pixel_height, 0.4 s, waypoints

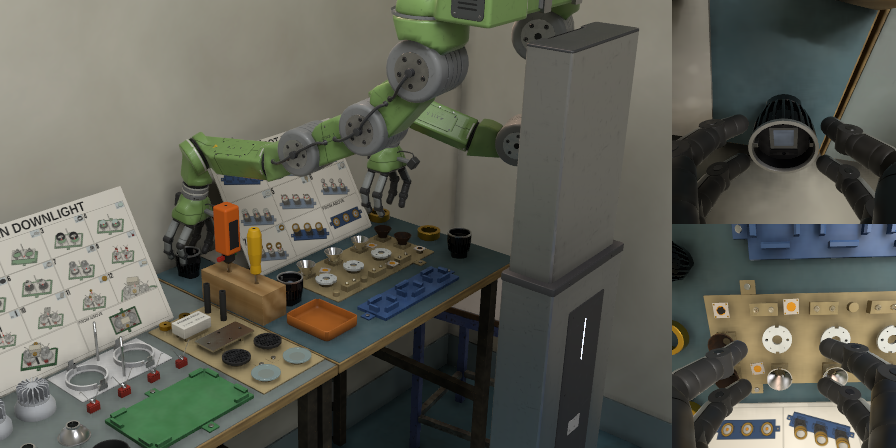R 119 844 2091, 0 100 0, -66 0 -75, 58, tips 18 -37 147, 18 37 147, -18 37 147, -18 -37 147. L -337 934 2025, -16 98 10, -53 0 -85, 58, tips 18 37 147, 18 -37 147, -18 -37 147, -18 37 147. Base. Camera 995, 0 39 92, 100 0 0

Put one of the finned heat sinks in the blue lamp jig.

R385204151500500500501t500500500i500500500m500500500r500500500 L188252056500500500501t500501500i500500500m500500500r500500500 B500500500
